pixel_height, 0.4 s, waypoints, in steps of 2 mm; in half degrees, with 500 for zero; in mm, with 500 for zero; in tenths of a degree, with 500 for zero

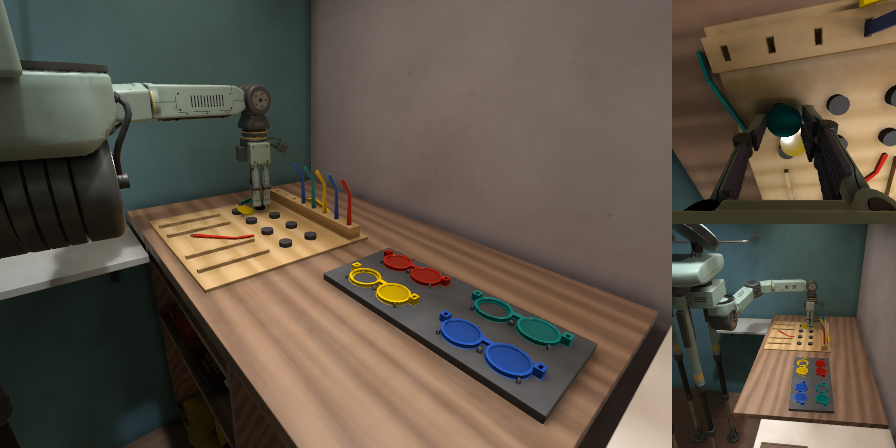R -201 289 902, 0 100 0, 50 0 -87, 45. Base. Camera 1135, 1 37 93, 100 -3 0

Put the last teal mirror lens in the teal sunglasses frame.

R268188441500516501495 B500500500
